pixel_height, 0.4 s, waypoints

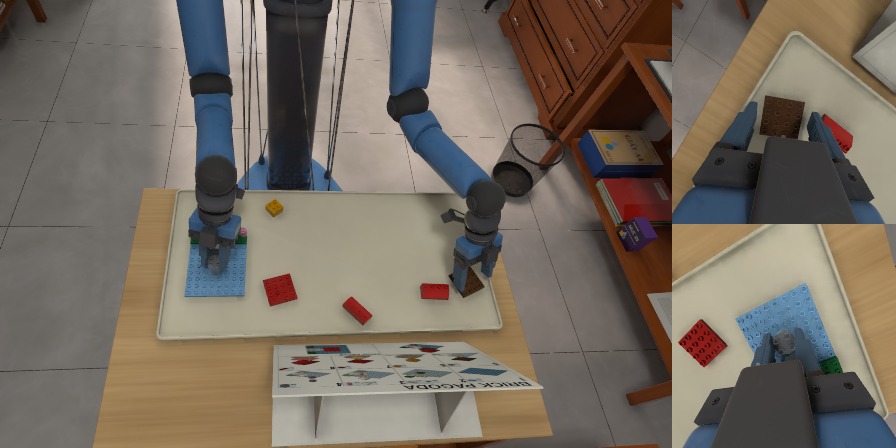R -158 895 444, -7 94 -33, -98 0 20, 30. L 432 906 444, 18 92 -35, -88 0 -47, 73. Base. Camera 949, 10 84 53, 99 -12 0

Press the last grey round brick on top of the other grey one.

R214260054500500500470 L469280025 B500500500
